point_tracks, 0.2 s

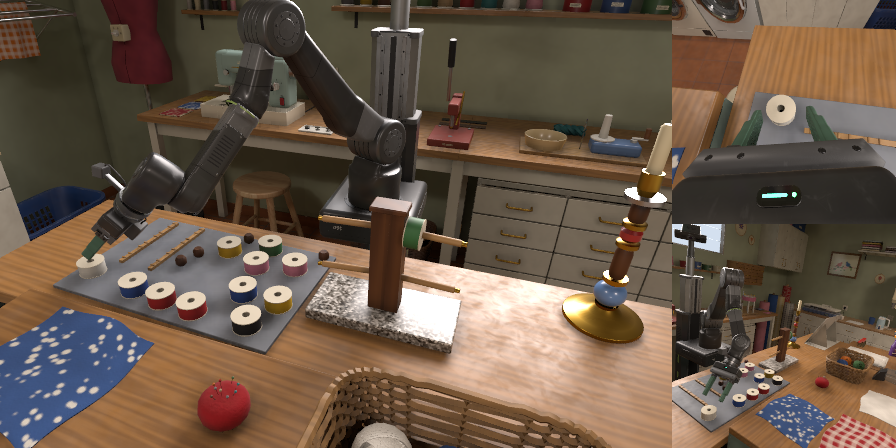R -489 41 949, -70 57 44, 16 -47 87, 63. Base. Camera 570, 0 -88 -48
0: (127.9, 209.1, 0.896)
1: (86.5, 253.2, 0.913)
2: (110.8, 232.8, 0.985)
base: (0.000, 0.000, 0.000)

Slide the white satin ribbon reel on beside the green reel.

0: (116.1, 211.4, 0.896)
1: (74.9, 255.5, 0.913)
2: (99.8, 234.8, 0.985)
